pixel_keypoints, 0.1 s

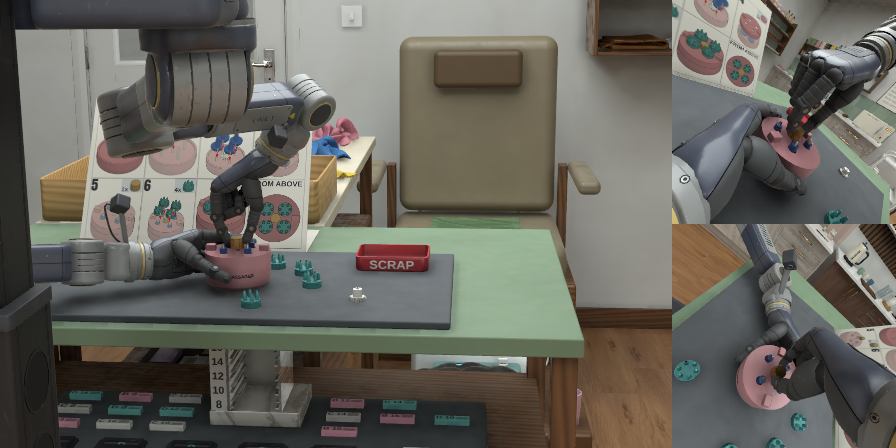R -155 18 1753, 2 97 22, -99 -2 14, 6, tips 17 32 125, 15 62 125, 6 45 63, -10 42 56, -22 42 51. L -156 59 1758, 94 28 -17, -27 39 -88, 96, tips 15 9 124, 21 -111 121, 4 -105 126, -13 -103 123, -28 -101 104. Base. Camera 485, -1 -98 -22

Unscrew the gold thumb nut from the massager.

R398404500407516502395517497t498509497i501492498m500500500r500500500l500500500 L332524500388579502413537498t498485503i499505501m501511501r500505501l500499500 B500500500
